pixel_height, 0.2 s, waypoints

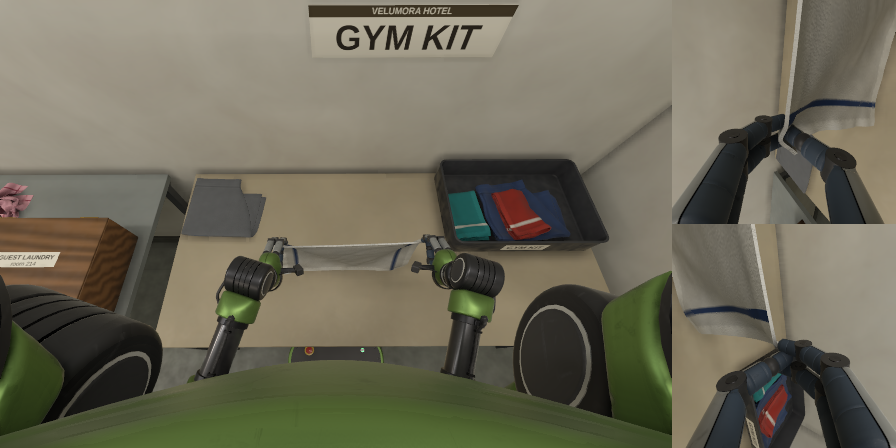R 253 720 297, -7 56 83, 0 -83 56, 0, tips 0 1 142, 12 2 145, -12 -4 144. L -154 737 294, 7 57 82, 0 82 -57, 0, tips 0 6 145, 12 -4 147, -12 -4 147. Base. Head 0 64. Camera 1028, 0 90 44, 100 0 0

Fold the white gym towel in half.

R428241309t500525482i500478486m500482489 L280244292500500500500t500468478i500527484m500526485 B500500500
